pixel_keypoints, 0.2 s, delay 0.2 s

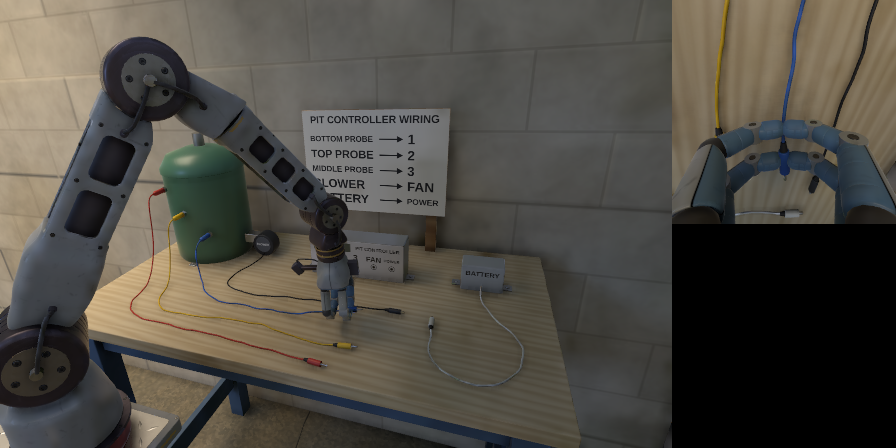R 13 199 905, 15 89 43, 16 -45 88, 0, tips 18 -7 131, 18 6 130, -18 10 129, -18 -11 129. Base. Camera 556, -6 -92 -38

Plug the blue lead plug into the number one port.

R472549513495607530491599528t500516487i500475480m500477484r500523484 B500500500
